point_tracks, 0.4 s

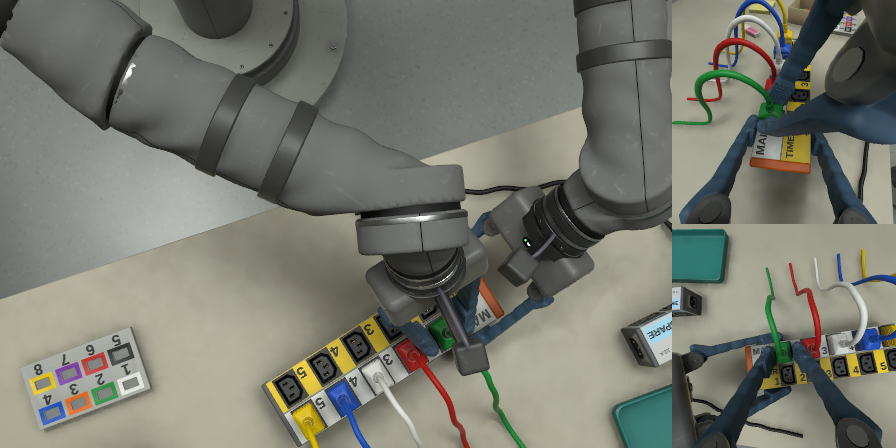R 110 107 780, 22 47 85, -85 52 -7, 28. L 120 91 816, -56 54 63, -52 -82 24, 77. Camera 854, 0 -13 -99
0: (428.9, 279.3, 0.677)
1: (461.5, 314.4, 0.782)
2: (422.8, 339.0, 0.778)
10: (525.8, 249.7, 0.741)
11: (421.3, 269.8, 0.828)
12: (471.7, 346.0, 0.805)

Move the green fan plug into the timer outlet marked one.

0: (429.3, 280.8, 0.678)
1: (451.1, 322.6, 0.782)
2: (434.9, 333.1, 0.780)
10: (521.7, 249.2, 0.753)
11: (422.2, 273.4, 0.840)
12: (467.2, 340.7, 0.819)
